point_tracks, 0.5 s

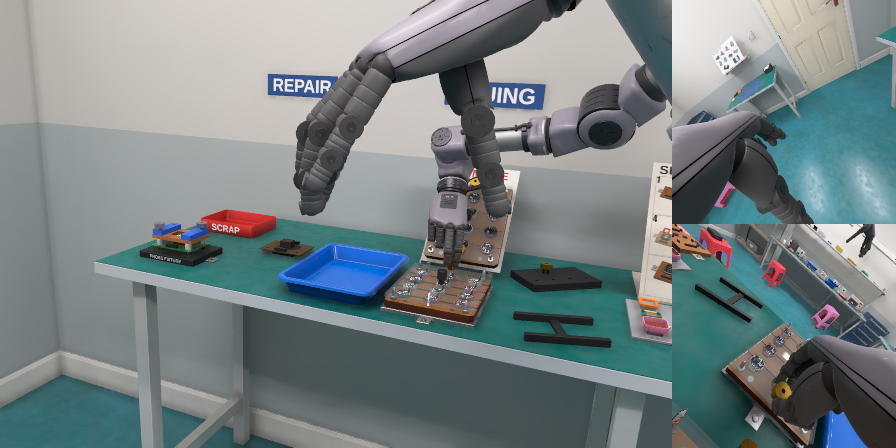R 245 73 1192, -4 97 25, -24 24 -94, 17, tips 14 32 123, 22 64 125, 5 63 124, -11 40 60, -27 38 55. L 46 -19 371, -4 97 25, 100 5 -6, 96, tips 15 12 123, 26 -105 124, 5 -106 125, -16 -106 122, -40 -102 103. Base. Camera 421, 4 -97 -25
0: (456.9, 202.0, 1.161)
1: (452.0, 255.2, 1.209)
2: (451.3, 260.4, 1.175)
3: (0.014, 0.032, 0.123)
4: (0.022, 0.064, 0.125)
5: (0.005, 0.063, 0.124)
6: (-0.011, 0.040, 0.060)
7: (-0.027, 0.038, 0.055)
10: (419.2, -1.9, 0.341)
11: (495.4, 198.2, 0.368)
12: (317.4, 189.5, 0.375)
13: (0.015, 0.012, 0.123)
14: (0.026, -0.105, 0.124)
15: (0.005, -0.106, 0.125)
16: (-0.016, -0.106, 0.122)
17: (-0.040, -0.102, 0.103)
base: (0.000, 0.000, 0.000)

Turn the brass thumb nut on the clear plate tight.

0: (456.4, 202.3, 1.161)
1: (454.8, 257.2, 1.198)
2: (448.3, 259.1, 1.185)
3: (0.019, 0.063, 0.109)
4: (0.021, 0.047, 0.119)
5: (0.005, 0.052, 0.119)
6: (-0.012, 0.042, 0.056)
7: (-0.027, 0.040, 0.051)
10: (419.1, -2.2, 0.341)
11: (495.5, 198.2, 0.368)
12: (317.2, 189.4, 0.374)
